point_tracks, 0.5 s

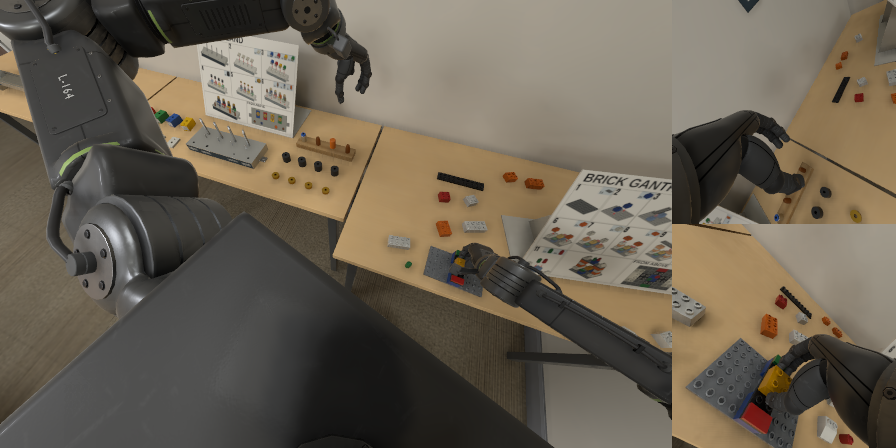R 343 108 604, 1 49 87, 40 -80 44, 26, tips 13 17 104, 20 56 105, 6 56 105, -9 36 47, -18 35 43. L 33 -287 489, 0 48 88, -74 59 -32, 45, tips 12 -10 104, 20 -68 105, 5 -68 105, -8 -34 55, -18 -33 50. Base. Camera 1418, 0 -48 -88
0: (488.1, 245.0, 0.500)
1: (460.8, 270.6, 0.594)
2: (463.4, 255.5, 0.615)
3: (0.013, 0.017, 0.104)
4: (0.020, 0.056, 0.105)
5: (0.006, 0.056, 0.105)
6: (-0.009, 0.036, 0.047)
7: (-0.018, 0.035, 0.043)
10: (354.2, 21.7, 0.384)
11: (339.4, 97.5, 0.478)
12: (360.6, 85.6, 0.499)
13: (0.012, -0.010, 0.104)
14: (0.020, -0.068, 0.105)
15: (0.005, -0.068, 0.105)
16: (-0.008, -0.034, 0.055)
17: (-0.018, -0.033, 0.050)
base: (0.000, 0.000, 0.000)

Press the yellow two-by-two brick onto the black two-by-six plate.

0: (488.4, 245.3, 0.501)
1: (461.6, 268.4, 0.599)
2: (463.4, 258.1, 0.613)
3: (0.015, 0.039, 0.099)
4: (0.019, 0.047, 0.102)
5: (0.005, 0.045, 0.101)
10: (354.2, 21.7, 0.383)
11: (339.3, 97.6, 0.478)
12: (360.7, 85.6, 0.499)
13: (0.012, -0.011, 0.104)
17: (-0.017, -0.033, 0.050)
